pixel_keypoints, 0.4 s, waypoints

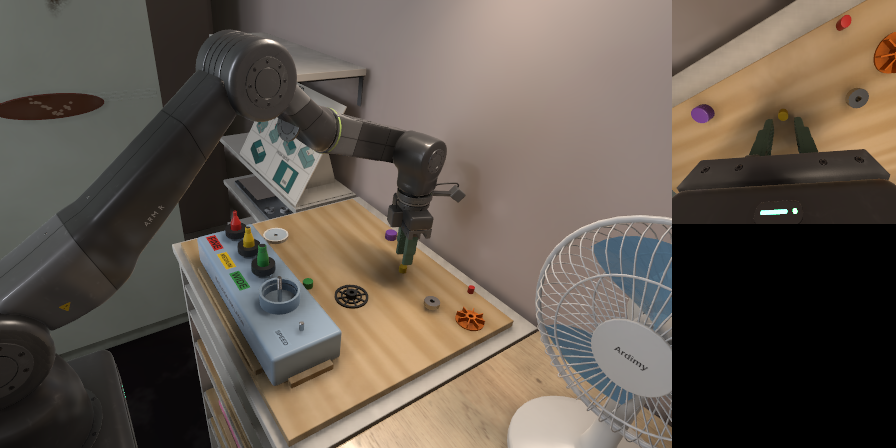R 146 64 910, -6 86 52, 19 52 -83, 29. Base. Camera 1464, 5 -85 -52

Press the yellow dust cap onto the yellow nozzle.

R575475506564538505572558506 B500500500
